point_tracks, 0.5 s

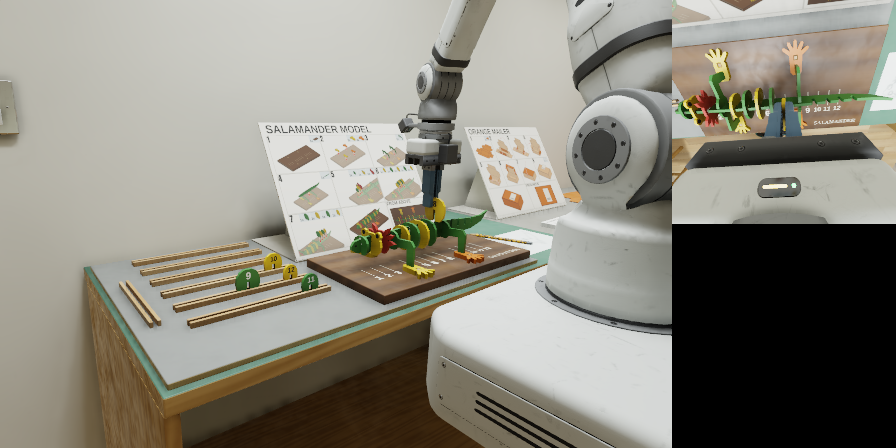R 188 -47 880, -2 97 24, 79 -13 59, 4. Base. Camera 293, 2 -97 -24
0: (434.0, 138.4, 0.851)
1: (425.3, 200.2, 0.872)
2: (433.3, 199.1, 0.887)
base: (0.000, 0.000, 0.000)

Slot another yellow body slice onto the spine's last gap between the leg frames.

0: (432.9, 151.0, 0.858)
1: (425.0, 211.9, 0.881)
2: (431.7, 210.8, 0.893)
